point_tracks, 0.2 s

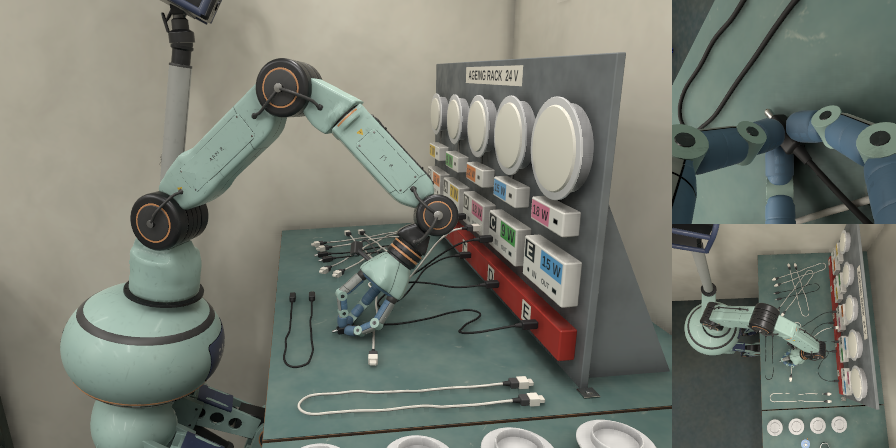R 19 181 921, -62 78 6, 74 56 36, 6, tips 0 -8 142, 12 4 144, -12 3 144. Base. Camera 1252, -4 -96 -29
0: (387.7, 272.1, 0.914)
1: (340.5, 320.4, 0.916)
2: (351.1, 327.6, 0.925)
3: (0.000, -0.008, 0.142)
4: (0.012, 0.004, 0.144)
5: (-0.012, 0.003, 0.144)
base: (0.000, 0.000, 0.000)

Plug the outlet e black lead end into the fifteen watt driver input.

0: (387.0, 273.0, 0.914)
1: (341.2, 322.3, 0.918)
2: (349.4, 327.8, 0.925)
3: (0.000, -0.003, 0.140)
4: (-0.006, -0.001, 0.133)
5: (0.005, -0.002, 0.134)
